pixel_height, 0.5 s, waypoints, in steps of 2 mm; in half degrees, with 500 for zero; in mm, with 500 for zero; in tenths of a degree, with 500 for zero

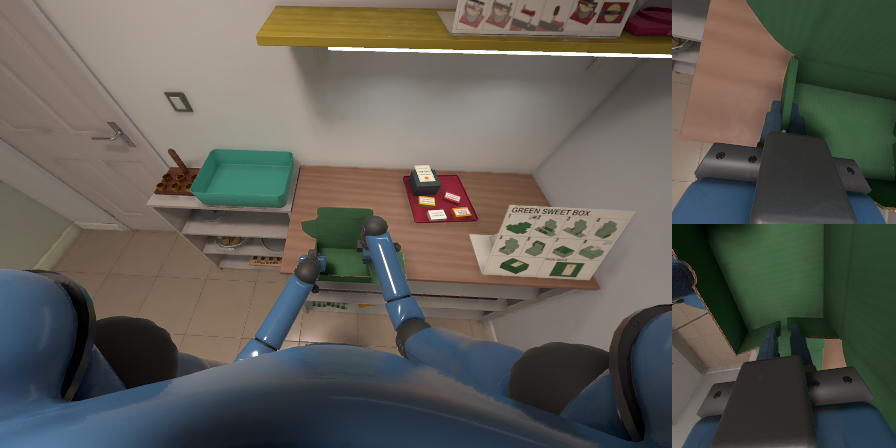R 121 804 374, 1 100 1, 6 -1 100, 20. L -81 835 394, 4 79 62, 100 -1 -5, 13. Base. Camera 1735, 0 83 55, 100 0 0

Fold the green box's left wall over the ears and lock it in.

R366258462499500500501 L315255450500500512487 B500500500
